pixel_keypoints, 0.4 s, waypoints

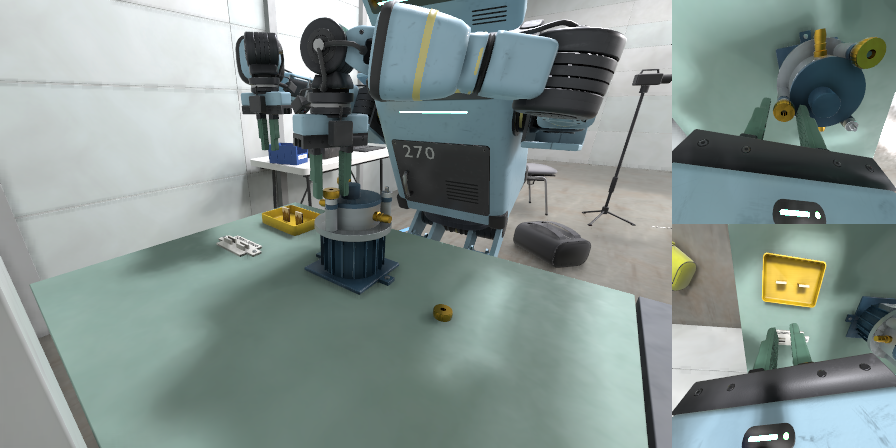R -164 -196 761, 1 93 37, 92 13 -37, 18. L -9 -58 520, 0 93 37, 90 -16 41, 37. Base. Camera 311, -1 -93 -36

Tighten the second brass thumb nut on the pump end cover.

R429303500 L495336501498442521491453475 B500500500
